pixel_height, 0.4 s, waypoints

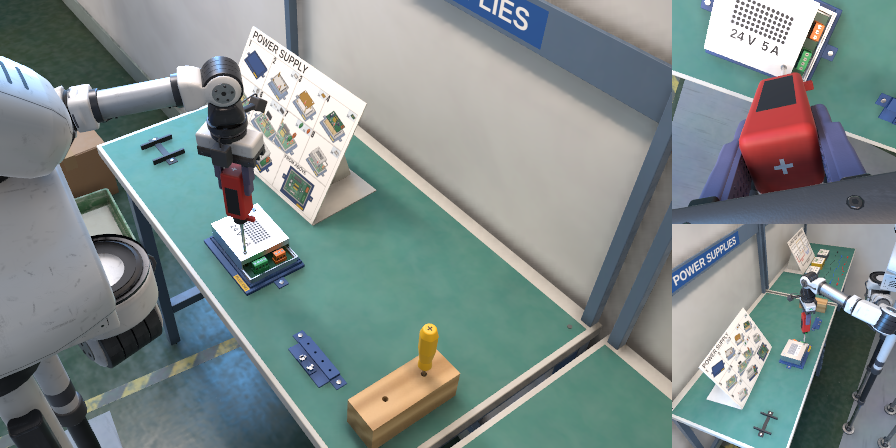R -184 852 979, 1 100 0, 94 0 -35, 42. Base. Camera 1094, 0 70 72, 100 0 0

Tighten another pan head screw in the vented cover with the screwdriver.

R236187233500500501490 B500500500
